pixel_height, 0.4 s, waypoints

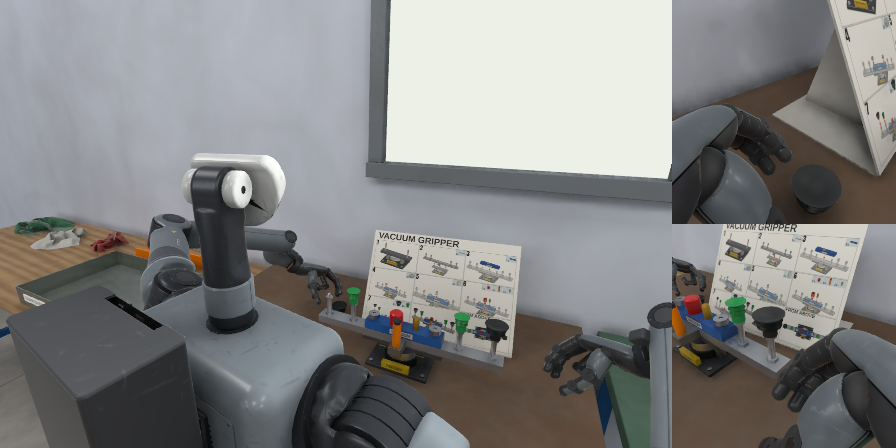R 409 485 550, -61 79 7, 11 -1 99, 33, tips 16 22 123, 26 71 125, 6 71 124, -13 40 66. L -31 590 1050, 39 80 -47, -78 1 -63, 64, tips 17 -7 124, 27 -87 124, 6 -87 125, -13 -40 67. Base. Camera 648, 0 31 95, 100 1 0

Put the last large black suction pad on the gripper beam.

R559377163500500500499t500500500i500500500r500500500 L336301041500501500501t500500500i500500500m500500500r500500500 B500500500
